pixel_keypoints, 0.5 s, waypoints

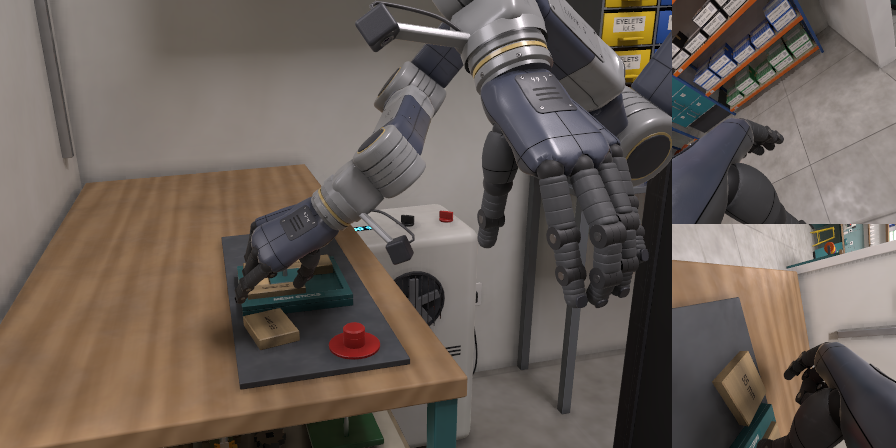R -87 86 839, -30 62 72, -84 18 -51, 49, tips 15 3 124, 15 90 126, 6 44 74, -10 40 66, -22 40 59. L 146 26 471, 4 94 33, -33 -30 90, 96, tips 15 12 123, 21 -106 124, 4 -106 125, -13 -107 122, -28 -104 102. Base. Camera 421, -4 -94 -33

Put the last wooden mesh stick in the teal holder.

R447545482458614485405630493t500499500i500500500m499500499r500500499l500500500 L703311501650514500743595501 B501501501
